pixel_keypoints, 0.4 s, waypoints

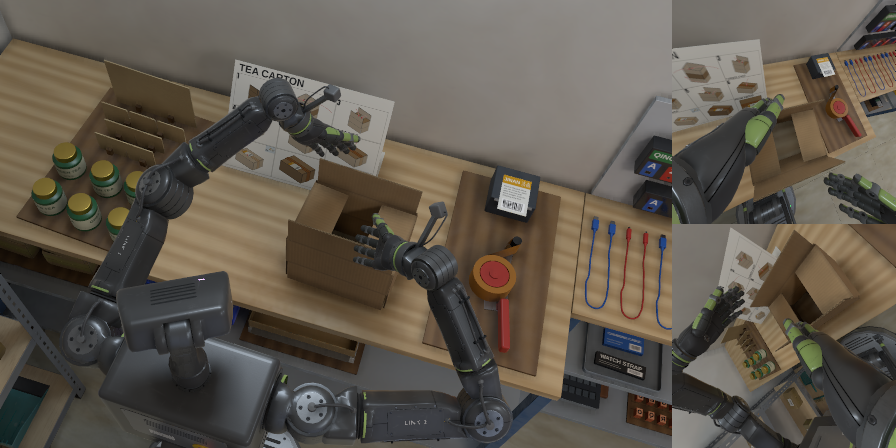R 16 8 1370, -93 -31 19, 18 6 98, 29, tips 55 104 75, 27 143 97, 5 153 102, -18 144 97, -39 121 88. L 8 -110 1476, 38 89 27, -30 39 -87, 29, tips 55 -104 74, 27 -143 97, 5 -154 102, -18 -145 97, -40 -122 85. Base. Camera 1582, 7 -52 -85

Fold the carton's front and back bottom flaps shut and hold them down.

R552561498491532494496531499t501500500i500500500m500500500r500501500l499502497 L497346503497432520510417517t501500500i500500499m500500500r500500500l500500500 B500500500
